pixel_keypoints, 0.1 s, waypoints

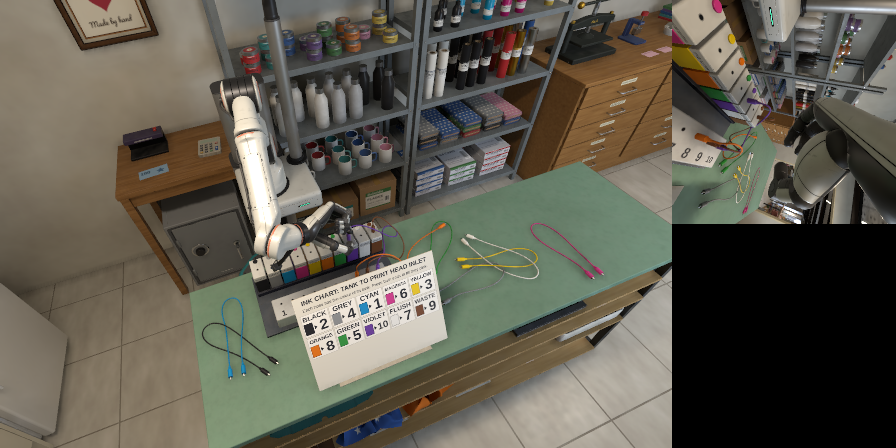R 54 44 1140, 88 32 35, -2 -71 71, 17, tips 24 40 155, 24 94 157, 9 62 105, -14 57 94, -30 55 84. Base. Camera 1960, -7 -68 -73

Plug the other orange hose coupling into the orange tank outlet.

R499477495532502507528496505t500500500i500500500m500500500r500500500l500501499 B500500500
